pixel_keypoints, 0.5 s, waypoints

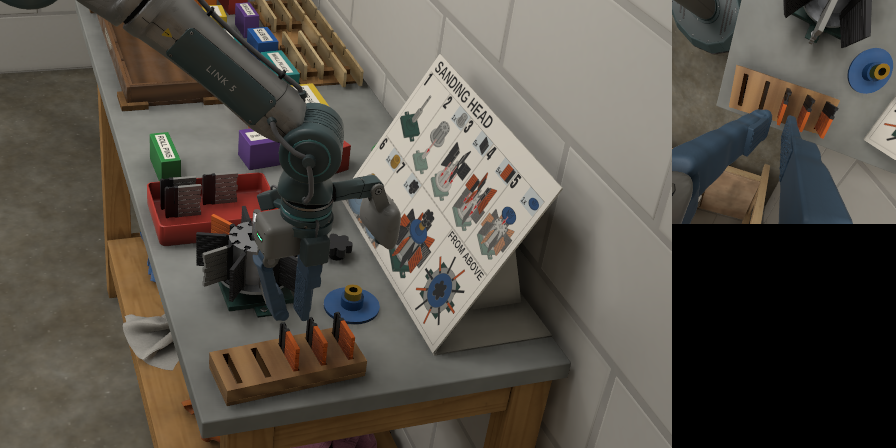R -50 109 1406, -9 83 55, 91 -16 38, 17. Camera 993, 8 -83 -55

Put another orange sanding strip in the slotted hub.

R470532504451647504477639504
